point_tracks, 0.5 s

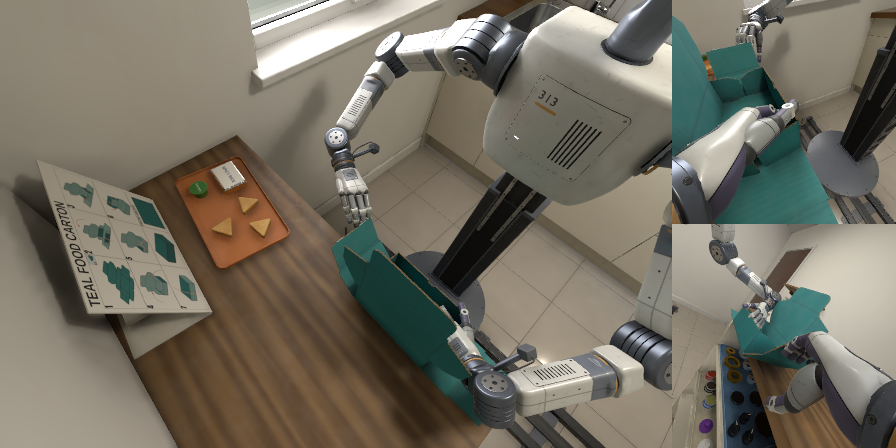R 69 -18 933, 12 93 34, 24 30 -92, 69, tips 15 4 125, 21 89 126, 4 89 125, -12 90 121, -27 91 109. L 292 265 820, 31 19 93, 60 72 -35, 8, tips 69 -88 86, 29 -108 120, 6 -115 127, -18 -108 122, -41 -92 105. Base. Camera 1724, 4 -54 -84
0: (355.4, 173.9, 0.892)
1: (355.1, 212.2, 0.974)
2: (365.0, 221.4, 0.891)
3: (0.015, 0.004, 0.125)
4: (0.021, 0.089, 0.126)
5: (0.004, 0.089, 0.125)
6: (-0.012, 0.090, 0.121)
7: (-0.027, 0.091, 0.109)
10: (456.2, 338.5, 0.708)
11: (459.3, 336.7, 0.815)
12: (450.8, 327.1, 0.825)
13: (0.069, -0.088, 0.086)
14: (0.029, -0.108, 0.120)
15: (0.006, -0.115, 0.127)
16: (-0.018, -0.108, 0.122)
17: (-0.041, -0.092, 0.105)
base: (0.000, 0.000, 0.000)

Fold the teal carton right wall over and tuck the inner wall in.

0: (365.1, 181.5, 0.815)
1: (366.0, 220.0, 0.903)
2: (384.6, 230.4, 0.826)
5: (0.005, 0.091, 0.125)
7: (-0.028, 0.092, 0.109)
10: (454.3, 340.4, 0.715)
11: (458.9, 338.0, 0.821)
12: (450.5, 328.6, 0.831)
13: (0.062, -0.089, 0.090)
